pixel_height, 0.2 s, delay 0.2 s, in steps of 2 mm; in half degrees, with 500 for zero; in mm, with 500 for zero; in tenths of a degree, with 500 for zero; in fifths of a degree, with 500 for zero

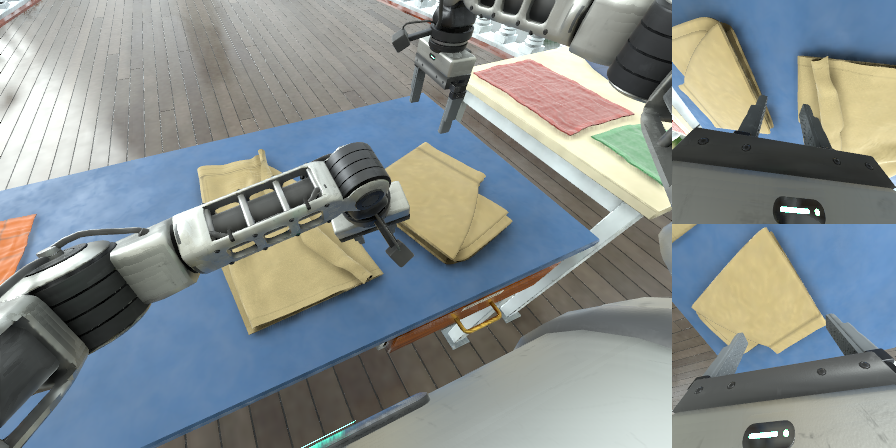R 192 322 549, 0 100 0, -32 0 95, 110. L 71 416 307, 23 92 31, -94 30 -19, 46. Base. Head -22 52. Camera 1334, 0 79 62, 100 0 0

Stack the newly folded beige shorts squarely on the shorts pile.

R428109506 L338221475495525516508 B500500500 E499500
